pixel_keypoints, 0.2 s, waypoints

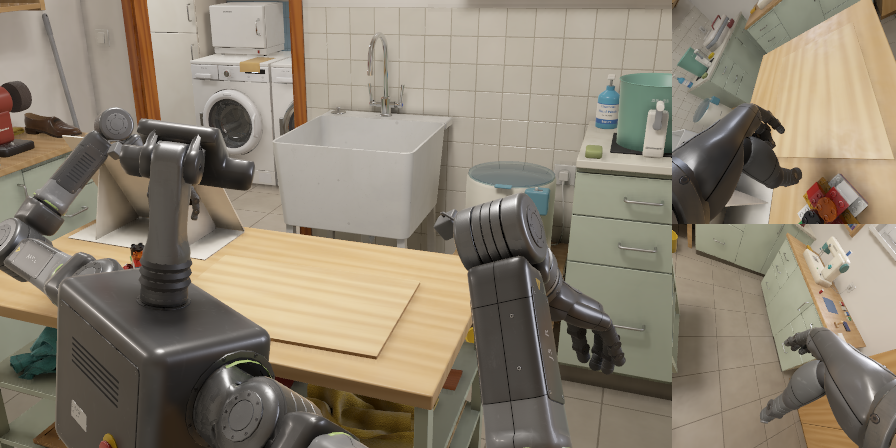R 245 167 804, 3 93 37, 87 -20 45, 96, tips 15 -12 123, 21 106 124, 4 106 125, -13 107 122, -28 104 102. L -336 -18 1485, 2 93 36, -99 6 -10, 39, tips 15 -9 124, 15 -84 125, 7 -43 74, -10 -40 65, -22 -39 59. Base. Camera 687, -3 -93 -36

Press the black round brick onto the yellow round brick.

R721575500673738500748695500 L346415499336498499368496499t500500500i500500500m500500500r500500501l500500500 B500500500
